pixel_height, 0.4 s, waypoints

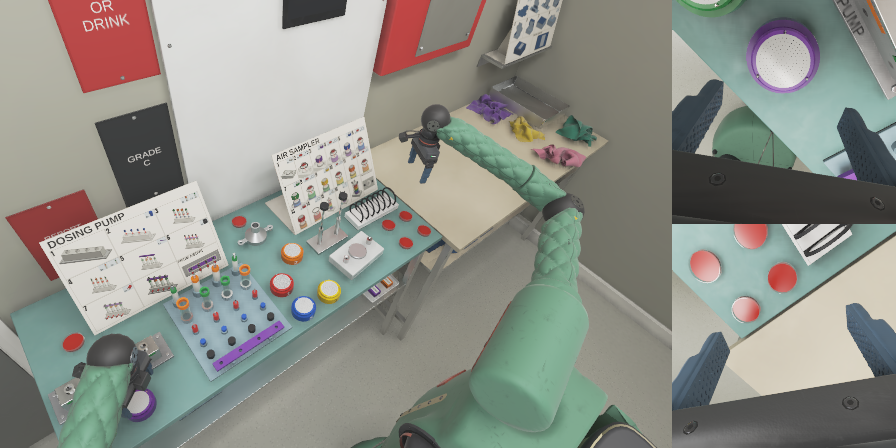R 395 911 1079, 0 100 0, -27 0 96, 94. L -345 1048 342, 0 100 1, 19 0 98, 92. Base. Camera 1152, 9 75 66, 99 -12 0

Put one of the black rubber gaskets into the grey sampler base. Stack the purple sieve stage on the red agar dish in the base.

R414169231501534499500 L136396088500499500500 B500500500
